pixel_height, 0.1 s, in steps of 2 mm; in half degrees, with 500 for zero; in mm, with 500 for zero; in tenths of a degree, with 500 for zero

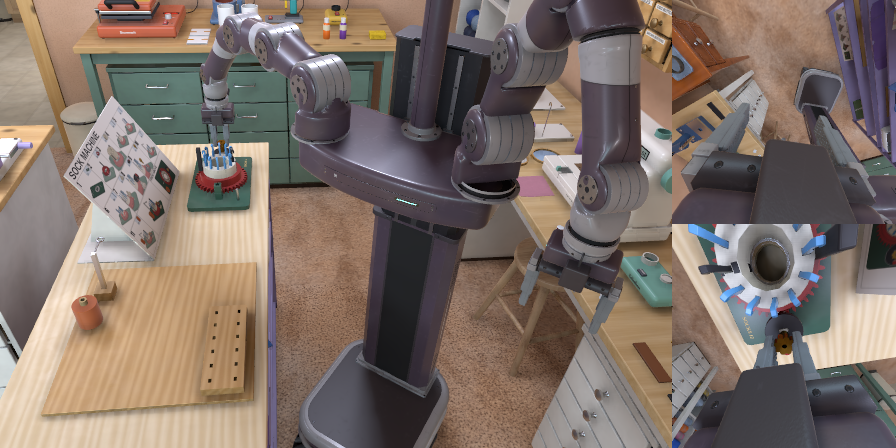R -340 821 1453, -1 100 0, -100 -1 -9, 25. L 359 583 546, 0 100 0, -85 0 53, 94. Base. Camera 1738, 2 62 79, 100 -3 0

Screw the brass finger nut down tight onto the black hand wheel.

R220141458500509500475 L559307577500500500500 B500500500
